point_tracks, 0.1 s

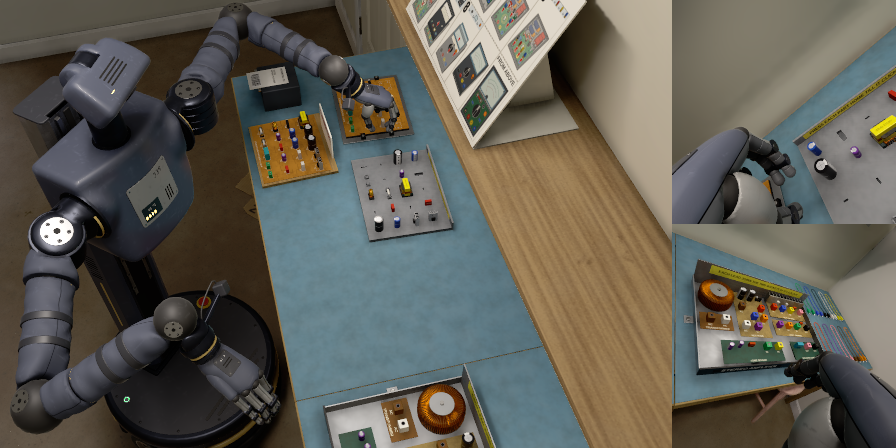R -162 310 1396, 5 64 77, 87 35 -35, 96, tips 15 -12 123, 21 106 124, 4 106 125, -13 107 122, -28 104 102. L 116 -256 1982, 8 63 77, -99 17 -3, 25, tips 14 -27 125, 24 -67 126, 7 -67 126, -10 -41 66, -21 -40 59. Base. Camera 1486, -6 -64 -77
0: (237.2, 358.8, 1.304)
1: (221.6, 378.0, 1.417)
2: (273.6, 405.1, 1.376)
3: (0.015, -0.012, 0.123)
4: (0.021, 0.106, 0.124)
5: (0.004, 0.106, 0.125)
6: (-0.013, 0.107, 0.122)
7: (-0.028, 0.104, 0.102)
10: (377.2, 90.3, 1.890)
11: (370.7, 126.8, 1.982)
12: (387.6, 124.0, 1.983)
13: (0.014, -0.027, 0.125)
14: (0.024, -0.067, 0.126)
15: (0.007, -0.067, 0.126)
16: (-0.010, -0.041, 0.066)
17: (-0.021, -0.040, 0.059)
base: (0.000, 0.000, 0.000)

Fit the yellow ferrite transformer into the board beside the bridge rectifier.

0: (237.2, 358.9, 1.304)
1: (221.6, 378.1, 1.417)
2: (273.6, 405.2, 1.376)
10: (387.7, 106.3, 1.862)
11: (380.6, 142.6, 1.954)
12: (397.8, 139.8, 1.955)
13: (0.015, -0.027, 0.124)
